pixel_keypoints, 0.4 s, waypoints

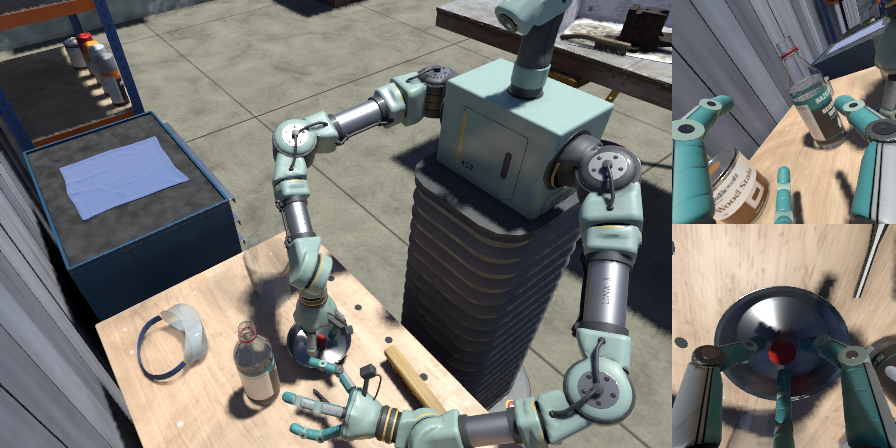R -41 265 1071, 4 73 68, -94 26 -22, 44, tips 0 -32 146, 25 14 146, -25 14 146. L -64 318 858, -94 -20 26, 33 -65 68, 124, tips 0 70 147, 60 -35 147, -61 -35 147. Camera 966, -3 -73 -68

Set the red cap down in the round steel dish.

R475582437495628443463643441t500497501i505504501m495503501 L526785500480703502449812498t500500500i499499500m500500500
